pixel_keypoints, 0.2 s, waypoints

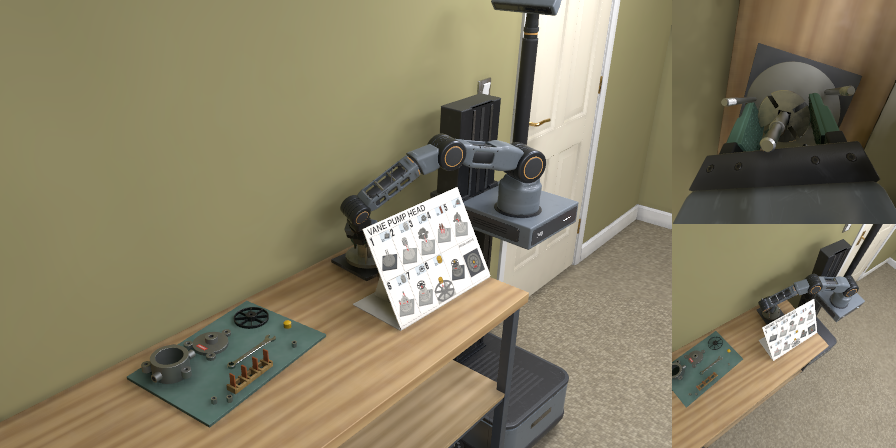R 99 56 2213, 21 51 83, 93 15 -33, 57. Base. Camera 1097, -2 -90 -43

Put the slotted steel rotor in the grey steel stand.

R524497497521523496540528498 B500500500
